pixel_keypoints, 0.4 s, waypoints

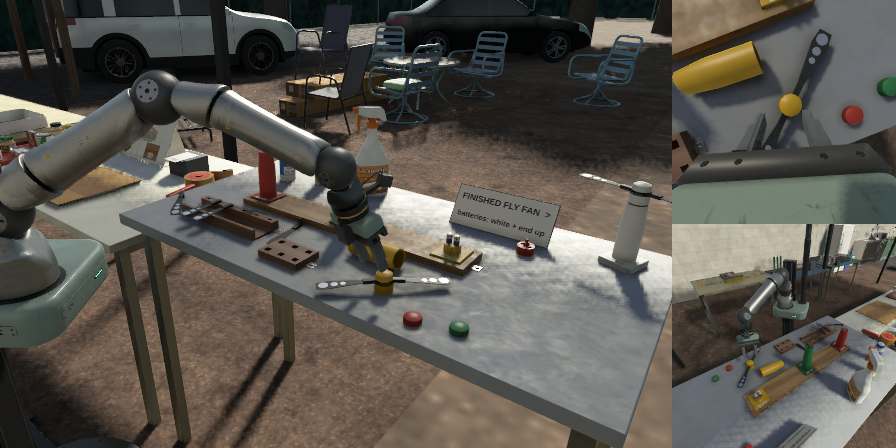R 74 73 1039, 34 77 53, 58 28 -77, 50. Base. Camera 566, 0 -91 -41

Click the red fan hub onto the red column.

R466501517501549504509570495 B500500500
